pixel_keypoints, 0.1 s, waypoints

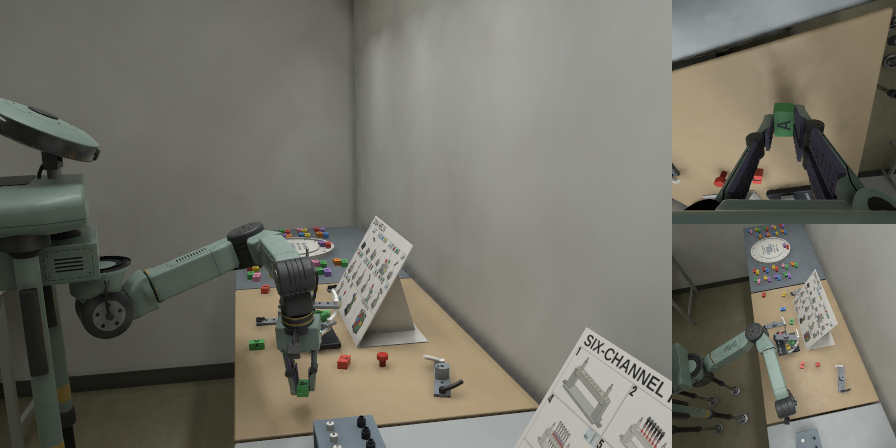R -68 324 1232, 5 92 40, -100 1 9, 23. Base. Camera 1478, -2 -98 -20

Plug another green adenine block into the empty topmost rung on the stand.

R463655499471729500461729498 B500501500
